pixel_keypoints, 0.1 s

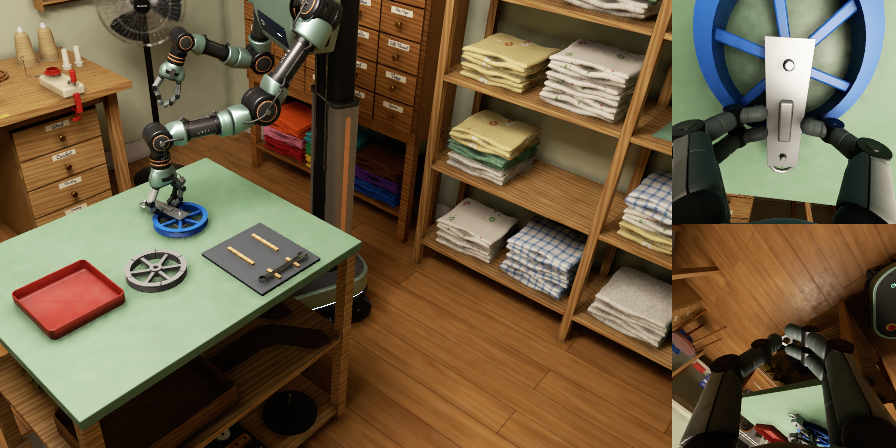R -621 -441 2311, -37 85 37, 91 25 34, 2, tips 0 -11 145, 12 9 147, -12 8 146. L -506 -46 1919, -4 83 56, -54 45 -71, 32, tips 0 25 129, 12 -24 130, -12 -24 130. Base. Camera 1087, 4 -83 -56

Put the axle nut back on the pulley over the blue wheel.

R337270500327316501330317499t500505498i500497499m500495498 L327424500324482498338469501t500500500i500499500m500499500
